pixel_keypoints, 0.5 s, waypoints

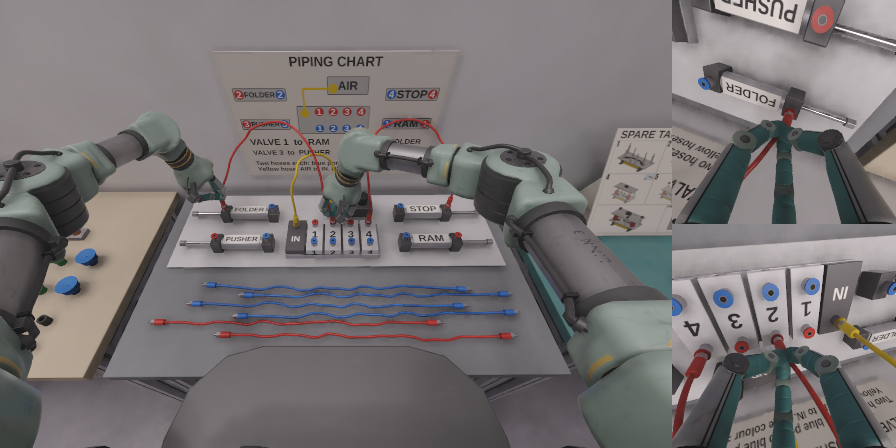R -8 -32 765, -23 49 84, -78 -60 14, 0, tips 0 -4 143, 5 5 147, -8 3 147. L -332 -80 802, 20 46 87, -67 71 -22, 0, tips 0 2 142, 7 -2 148, -6 -3 148. Base. Head 0 50. Camera 670, 0 -64 -77

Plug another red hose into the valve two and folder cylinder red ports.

R507447516501491512493483514t500506497i482488488m519491488 L358425517381467514386460514t500503502i488505494m511506494 B500500500
